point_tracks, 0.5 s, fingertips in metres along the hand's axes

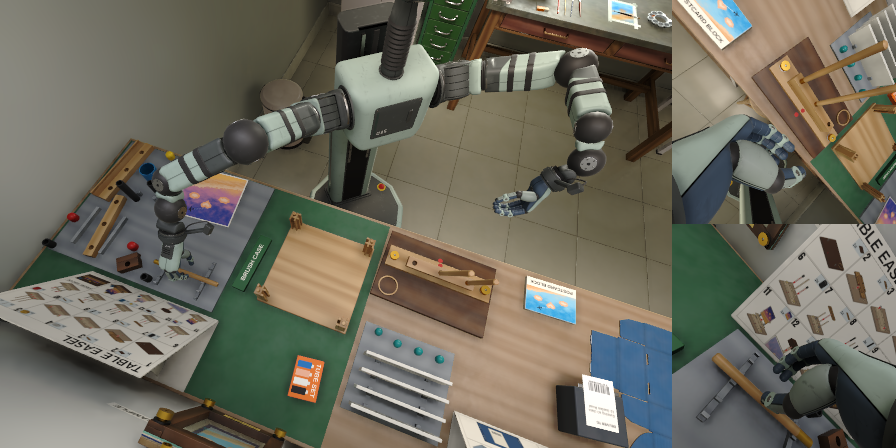R -414 124 892, 3 43 90, -35 85 -39, 24, tips 13 21 105, 20 57 105, 5 58 105, -9 34 55. L 422 -49 828, -97 12 22, -24 -67 -70, 20, tips 12 -23 105, 18 -55 105, 3 -55 105, -10 -56 102. Base. Camera 962, 3 -42 -91
0: (163.8, 252.9, 0.783)
1: (190.2, 260.7, 0.900)
2: (181.8, 275.0, 0.883)
3 thumb: (0.013, 0.021, 0.105)
4 index: (0.020, 0.057, 0.105)
5 middle: (0.005, 0.058, 0.105)
6 ring: (-0.009, 0.034, 0.055)
10: (550.1, 197.9, 0.802)
11: (499.3, 198.5, 0.814)
12: (497.4, 209.5, 0.842)
13 thumb: (0.012, -0.023, 0.105)
14 index: (0.018, -0.055, 0.105)
15 middle: (0.003, -0.055, 0.105)
16 ring: (-0.010, -0.056, 0.102)
base: (0.000, 0.000, 0.000)

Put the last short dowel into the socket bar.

0: (157.5, 252.8, 0.792)
1: (181.8, 260.0, 0.910)
2: (173.2, 274.1, 0.892)
5 middle: (0.006, 0.058, 0.105)
10: (550.1, 198.0, 0.803)
11: (499.3, 198.6, 0.815)
12: (497.5, 209.4, 0.842)
14 index: (0.018, -0.056, 0.105)
